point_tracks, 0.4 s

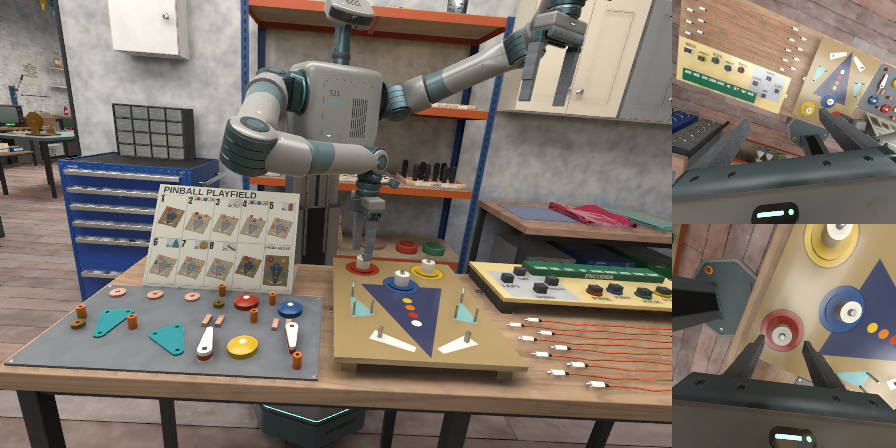R 74 78 956, -7 95 30, 32 30 -90, 71. L 488 -296 787, -7 95 30, -87 8 -48, 128. Base. Camera 452, 7 -95 -30
0: (365.0, 210.0, 0.921)
1: (354.9, 244.6, 0.997)
2: (367.4, 256.6, 0.916)
10: (556.0, 40.8, 0.750)
11: (523.2, 94.4, 0.751)
12: (559.2, 100.5, 0.822)
base: (0.000, 0.000, 0.000)

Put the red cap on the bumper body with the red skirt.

0: (335.0, 207.8, 0.846)
1: (326.6, 245.3, 0.923)
2: (337.4, 258.4, 0.842)
10: (555.6, 40.6, 0.750)
11: (522.8, 94.3, 0.750)
12: (558.9, 100.3, 0.822)
